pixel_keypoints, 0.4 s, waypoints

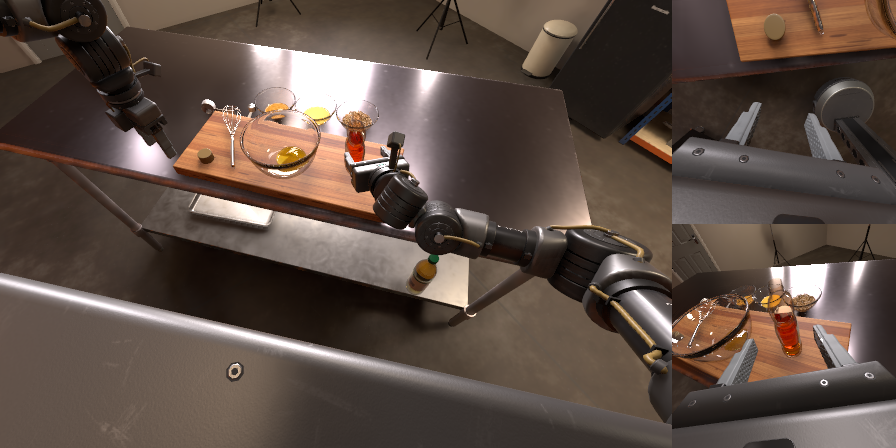R 69 -159 677, -20 -58 79, 98 -19 11, 76. L -399 -177 663, 0 52 86, 83 48 -29, 60. Camera 669, 0 -52 -86

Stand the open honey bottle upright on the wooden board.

R546431496509400496548390496 L293312500336393500313372500
